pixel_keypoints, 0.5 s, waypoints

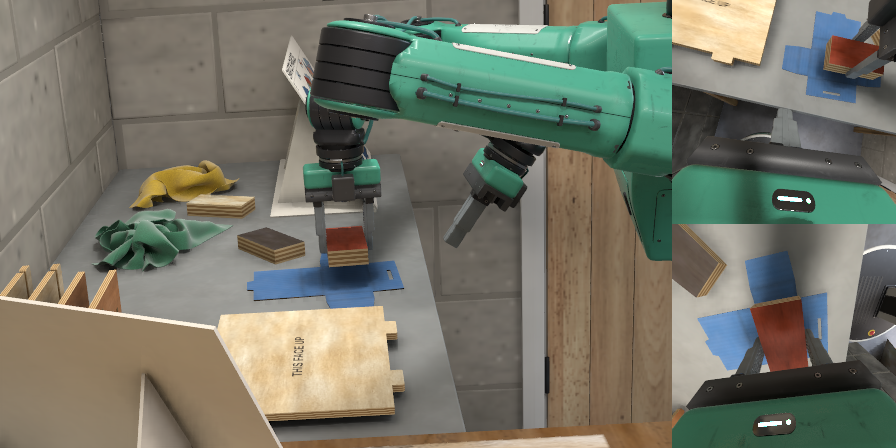R 15 28 1677, 6 95 31, 100 -8 3, 57. L 164 17 1552, -52 82 22, -6 -30 95, 0. Base. Camera 582, -6 -95 -30

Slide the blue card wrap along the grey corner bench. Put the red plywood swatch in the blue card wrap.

R504433496486551495530546496 L663409500615514500618520500 B500500500
